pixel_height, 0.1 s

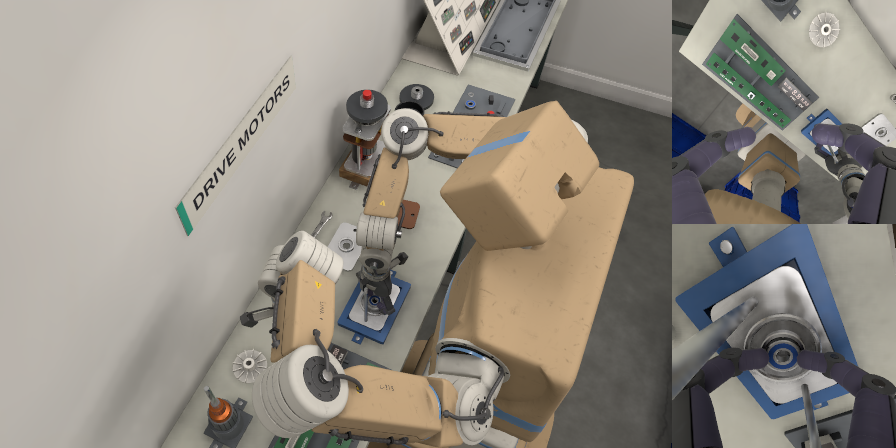R 44 1364 692, 0 100 0, 56 0 -83, 23, tips 0 -21 130, 0 19 131. L -108 1072 474, 0 100 0, -34 0 94, 47, tips 0 32 130, 0 -32 130. Base. Camera 1388, -3 83 56, 100 4 0

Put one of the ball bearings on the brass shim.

R374300023500500500485t500500499i500499500 L298336316t500501499i500500500 B500500500
